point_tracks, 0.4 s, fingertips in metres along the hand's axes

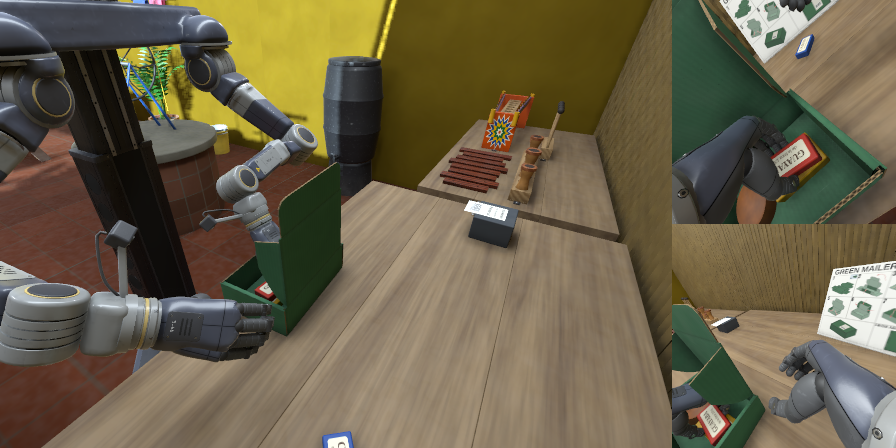R -138 134 502, 26 18 95, 96 8 -28, 42, tips 15 19 124, 21 75 125, 4 75 125, -12 76 122, -28 78 109. L -134 134 736, -2 85 53, -79 -33 51, 40, tips 14 -17 124, 20 -72 125, 5 -72 125, -12 -71 122, -27 -83 109. Base. Camera 1334, 1 -85 -53
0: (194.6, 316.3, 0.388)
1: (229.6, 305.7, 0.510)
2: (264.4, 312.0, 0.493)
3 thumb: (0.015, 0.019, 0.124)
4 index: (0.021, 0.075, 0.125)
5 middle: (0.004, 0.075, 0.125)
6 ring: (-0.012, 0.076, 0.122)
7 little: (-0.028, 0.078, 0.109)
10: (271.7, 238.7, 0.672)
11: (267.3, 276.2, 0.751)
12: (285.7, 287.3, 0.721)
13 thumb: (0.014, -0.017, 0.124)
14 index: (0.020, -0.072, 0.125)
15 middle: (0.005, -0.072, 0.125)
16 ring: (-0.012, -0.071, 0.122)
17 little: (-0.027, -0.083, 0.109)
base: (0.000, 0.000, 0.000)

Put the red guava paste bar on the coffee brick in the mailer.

0: (194.5, 316.3, 0.388)
1: (229.6, 305.8, 0.510)
2: (264.3, 312.0, 0.493)
3 thumb: (0.015, 0.019, 0.125)
4 index: (0.021, 0.076, 0.125)
7 little: (-0.027, 0.078, 0.110)
10: (272.0, 239.1, 0.673)
11: (267.1, 276.2, 0.754)
12: (286.6, 288.0, 0.721)
13 thumb: (0.014, -0.014, 0.124)
14 index: (0.020, -0.074, 0.125)
15 middle: (0.005, -0.074, 0.125)
16 ring: (-0.012, -0.073, 0.122)
17 little: (-0.027, -0.085, 0.109)
